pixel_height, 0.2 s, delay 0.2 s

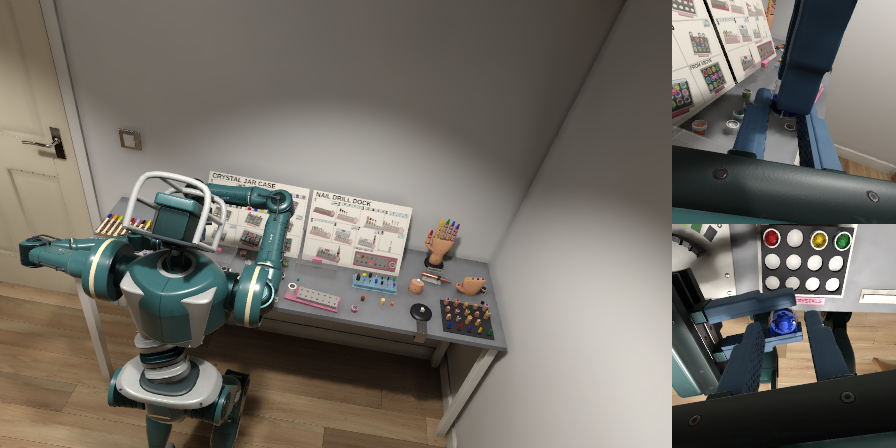R -329 1153 1255, 0 100 0, 99 0 16, 35. L -328 1181 1257, 99 0 16, 16 -1 -99, 23. Base. Camera 1369, 10 63 77, 99 -16 0

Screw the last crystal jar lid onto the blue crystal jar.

R201233232500497500500 L196241187500500500478 B500500500
